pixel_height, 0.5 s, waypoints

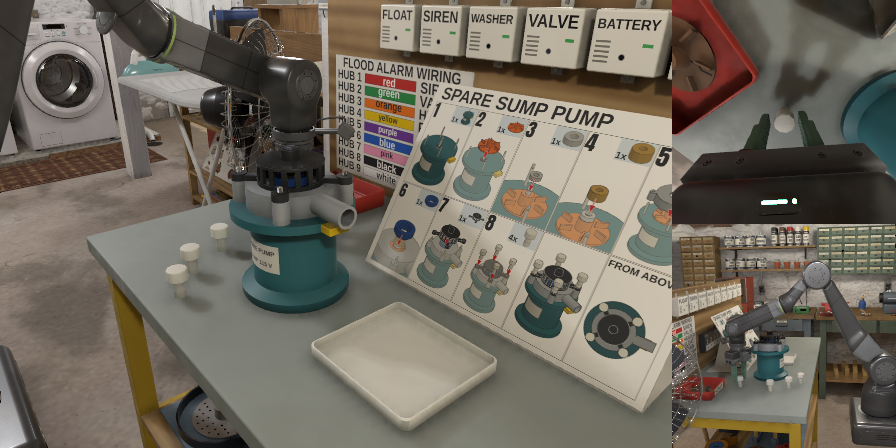R -70 357 844, 0 100 0, 20 0 -98, 40. Base. Camera 396, 0 41 91, 100 1 0

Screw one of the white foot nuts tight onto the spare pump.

R296205054500497500460 B500500500
